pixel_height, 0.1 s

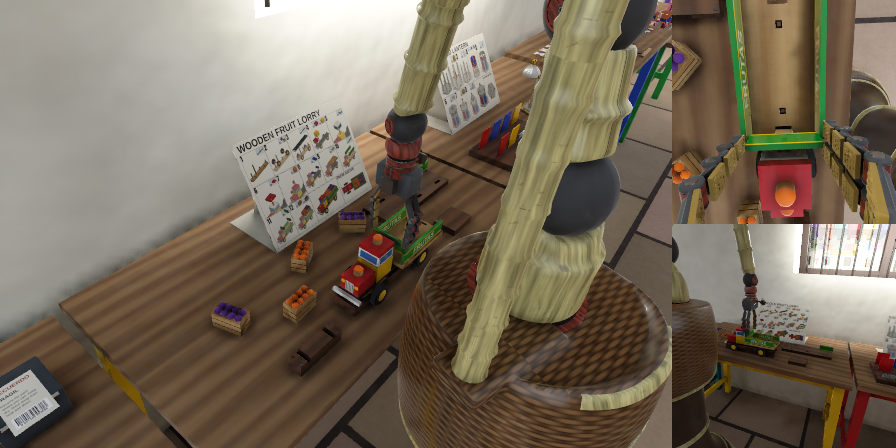R 161 721 901, 0 100 0, 77 0 -64, 87. Base. Camera 871, 3 62 79, 100 -4 0

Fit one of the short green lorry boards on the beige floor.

R390231143500500500491 B500500500
